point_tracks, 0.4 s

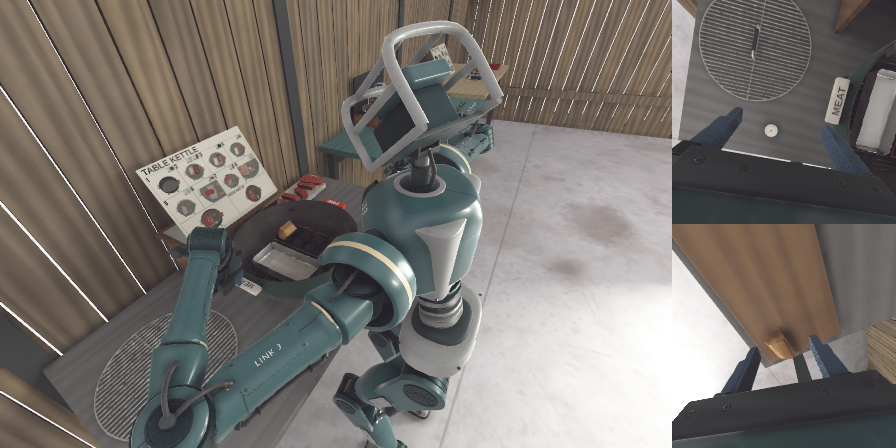R 300 -165 1370, 13 69 71, -73 -42 54, 68. L -280 176 715, -19 67 72, 53 -54 65, 110. Base. Camera 856, -7 -79 -61
0: (401.4, 165.2, 1.285)
1: (408.8, 190.5, 1.346)
2: (392.5, 183.6, 1.394)
10: (212.7, 268.6, 0.629)
11: (237.9, 278.7, 0.758)
12: (195.1, 317.3, 0.673)
base: (0.000, 0.000, 0.000)

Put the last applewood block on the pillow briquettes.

0: (410.1, 166.7, 1.318)
1: (418.2, 189.5, 1.387)
2: (399.7, 185.7, 1.422)
10: (212.6, 268.5, 0.629)
11: (237.8, 278.6, 0.758)
12: (195.0, 317.2, 0.673)
